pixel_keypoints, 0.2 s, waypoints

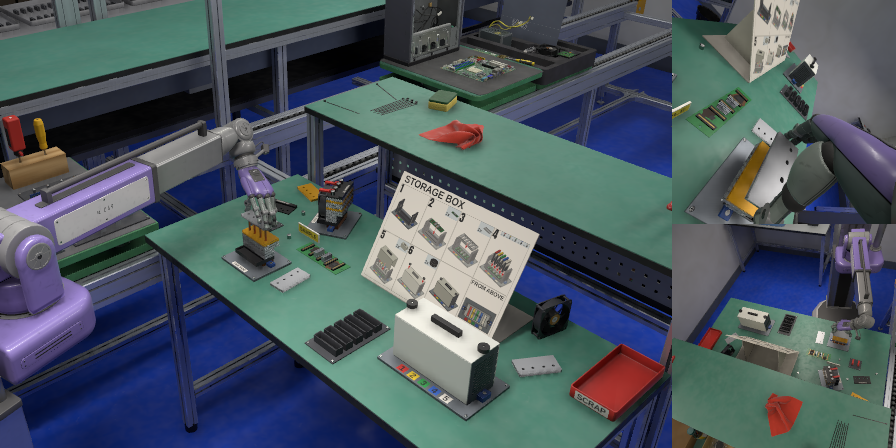R -202 -20 2020, -12 89 44, 65 40 -64, 93, tips 14 -10 122, 22 101 120, 4 103 123, -14 117 113, -30 105 96. Base. Camera 1165, 0 -86 -52

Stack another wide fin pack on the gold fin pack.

R428428501413478499436501503t500508502i499494502m501500500r500501500l500500500
